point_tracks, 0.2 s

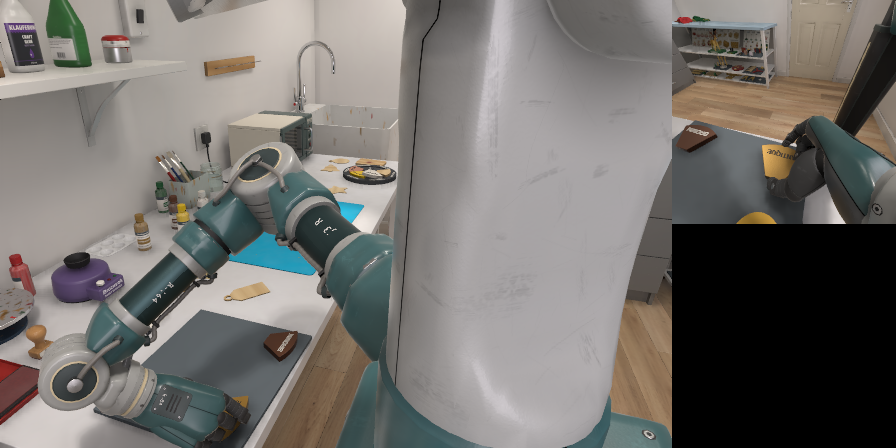R -164 275 653, 18 52 83, 94 16 -31, 33, tips 15 13 124, 15 78 125, 6 44 68, -10 40 61, -21 40 55. Base. Camera 554, 1 -91 -41
0: (184.8, 394.2, 0.553)
1: (207.5, 405.8, 0.661)
2: (238.6, 416.3, 0.645)
3: (0.015, 0.013, 0.124)
4: (0.015, 0.078, 0.125)
5: (0.006, 0.044, 0.068)
6: (-0.010, 0.040, 0.061)
7: (-0.021, 0.040, 0.055)
base: (0.000, 0.000, 0.000)

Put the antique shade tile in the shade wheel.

0: (186.6, 364.0, 0.556)
1: (209.9, 381.7, 0.662)
2: (233.4, 387.6, 0.652)
3: (0.016, 0.024, 0.123)
4: (0.016, 0.067, 0.124)
5: (0.006, 0.044, 0.066)
6: (-0.010, 0.041, 0.058)
7: (-0.021, 0.039, 0.053)
